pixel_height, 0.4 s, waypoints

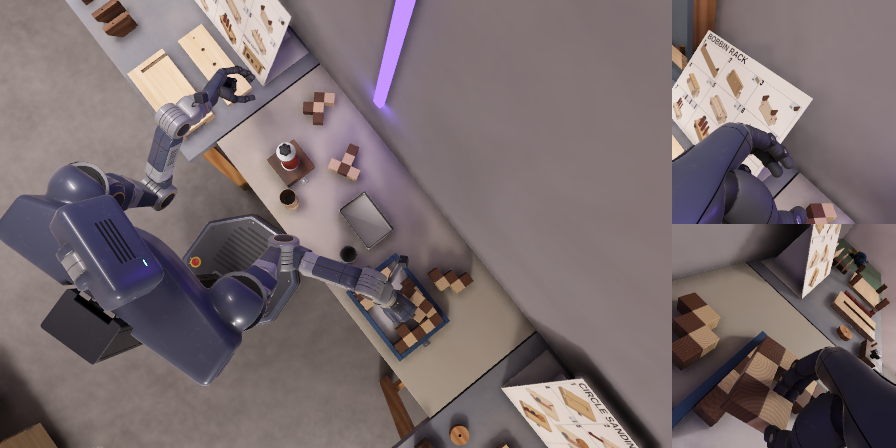R 190 1343 -104, 4 100 3, 75 -1 -66, 27, tips 15 25 124, 23 68 125, 7 68 125, -10 42 56, -22 42 51. L -237 1195 488, 82 57 8, 10 0 -100, 39, tips 15 -20 124, 24 -74 126, 6 -73 125, -10 -40 66, -21 -39 59. Base. Camera 1457, 0 100 9, 100 0 0

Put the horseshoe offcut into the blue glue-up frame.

R397307087499522499485t502524492i498487496m500488495r500500500l500500500 L249087262500500500501t500500500i500500500m500501500r500500500l500500499 B500500500
